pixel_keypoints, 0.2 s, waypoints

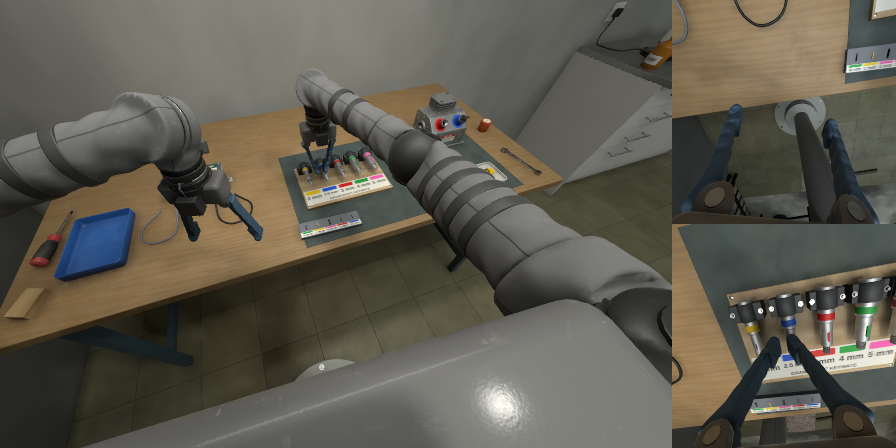R -51 -185 802, 0 60 80, 95 -26 19, 10. L -239 20 526, 0 59 80, 100 -1 1, 124. Camera 596, 0 -60 -80

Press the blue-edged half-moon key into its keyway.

R482366495480416496488413496 L366455500
